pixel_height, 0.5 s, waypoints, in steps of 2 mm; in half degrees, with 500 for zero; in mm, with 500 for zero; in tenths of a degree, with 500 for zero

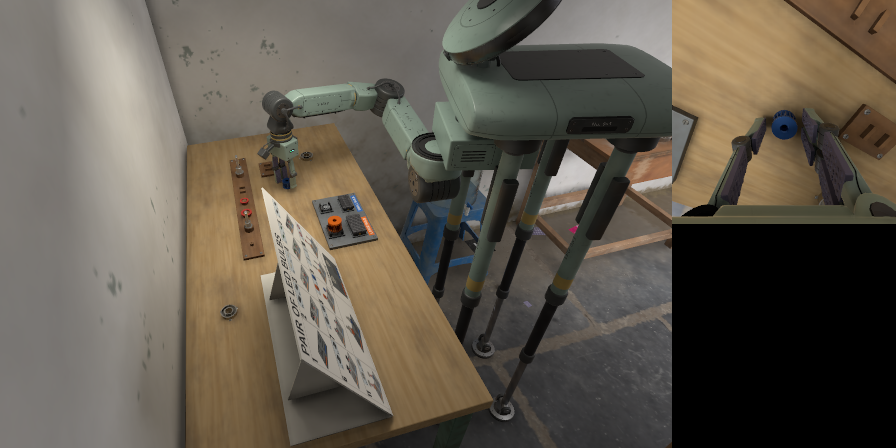R -176 746 1086, 0 100 0, -71 0 70, 46. Base. Camera 1657, -2 65 76, 100 3 0

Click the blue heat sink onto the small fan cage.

R286178455500500500474
